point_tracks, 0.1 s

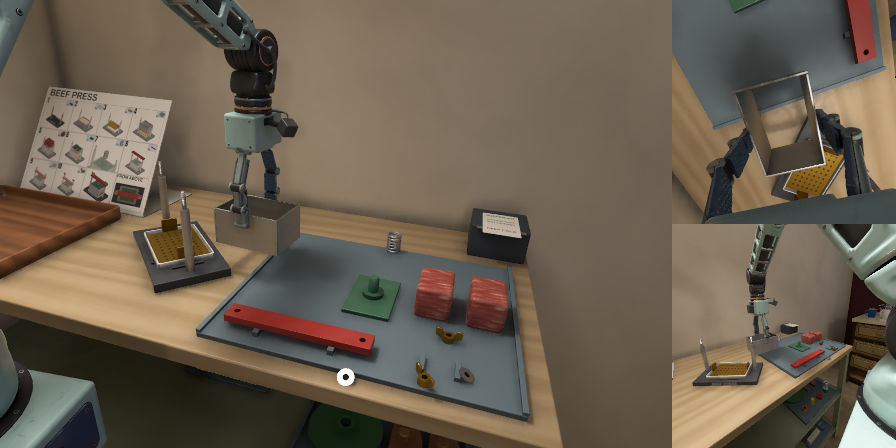R -149 -27 823, -4 92 39, -37 35 -86, 91. Base. Camera 440, 5 -91 -40
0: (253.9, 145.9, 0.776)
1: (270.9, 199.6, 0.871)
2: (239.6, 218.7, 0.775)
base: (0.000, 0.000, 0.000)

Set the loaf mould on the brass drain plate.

0: (231.3, 135.3, 0.803)
1: (253.7, 189.7, 0.891)
2: (214.1, 203.8, 0.812)
